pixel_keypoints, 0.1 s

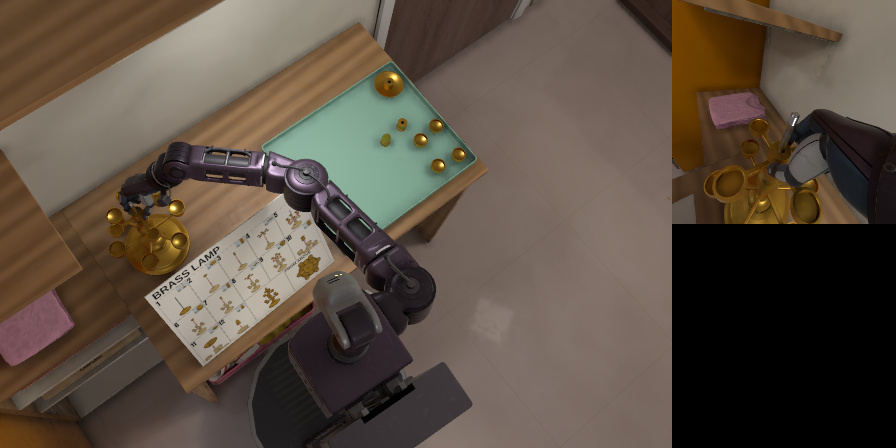R -444 -25 1501, -16 67 72, -97 -24 1, 12, tips 13 22 104, 12 55 105, 6 38 53, -9 35 47, -18 35 43. Base. Camera 1688, 6 -31 -95

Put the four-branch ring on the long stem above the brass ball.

R300427505307485505299482505t500503499i500497499m500500500r500500500l500500500 B500500500
